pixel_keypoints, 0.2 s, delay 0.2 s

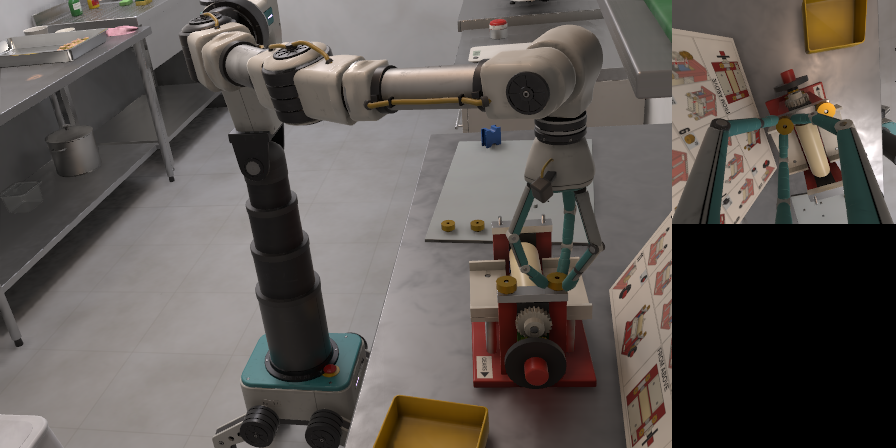R 295 72 977, 13 88 47, -51 -34 79, 22, tips 0 -15 198, 16 9 199, -16 8 199. Base. Camera 727, -13 -88 -46

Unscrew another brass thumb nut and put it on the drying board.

R720457502730577517710580485t500509497i487492495m515492495 B500500500
